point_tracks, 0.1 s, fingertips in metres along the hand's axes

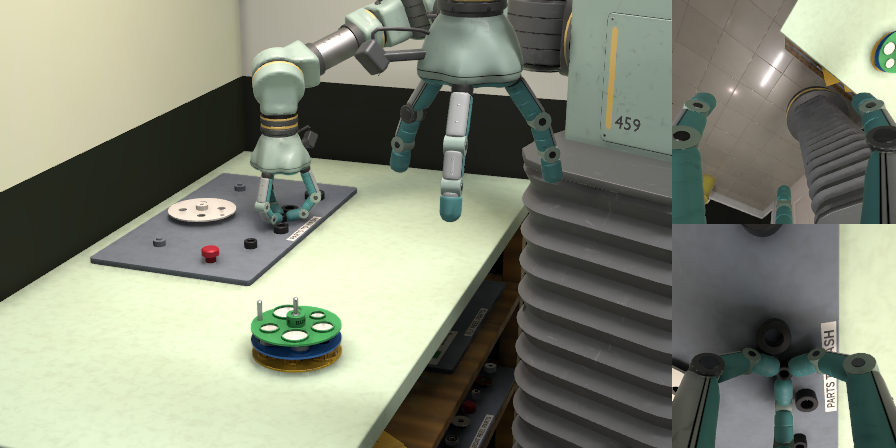R -87 -5 1819, 1 94 35, 49 30 -82, 11, tips 0 -14 131, 12 7 131, -12 7 131. L 119 -43 1010, 1 94 34, -70 -24 68, 142, tips 0 82 147, 71 -41 147, -71 -41 147. Base. Camera 1430, -1 -94 -34
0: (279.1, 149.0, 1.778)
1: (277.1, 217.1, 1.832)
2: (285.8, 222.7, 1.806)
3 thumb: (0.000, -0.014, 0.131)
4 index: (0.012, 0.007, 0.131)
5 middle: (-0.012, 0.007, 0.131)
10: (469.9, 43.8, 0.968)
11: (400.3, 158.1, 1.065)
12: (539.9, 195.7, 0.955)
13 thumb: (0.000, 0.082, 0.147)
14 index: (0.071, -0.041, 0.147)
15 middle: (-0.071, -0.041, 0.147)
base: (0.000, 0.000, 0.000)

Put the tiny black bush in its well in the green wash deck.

0: (280.5, 140.6, 1.757)
1: (280.0, 210.7, 1.807)
2: (285.8, 214.3, 1.790)
3 thumb: (0.000, -0.009, 0.129)
4 index: (0.005, 0.003, 0.128)
5 middle: (-0.005, 0.003, 0.127)
10: (470.6, 43.5, 0.968)
11: (400.9, 157.8, 1.064)
12: (540.5, 195.4, 0.955)
base: (0.000, 0.000, 0.001)
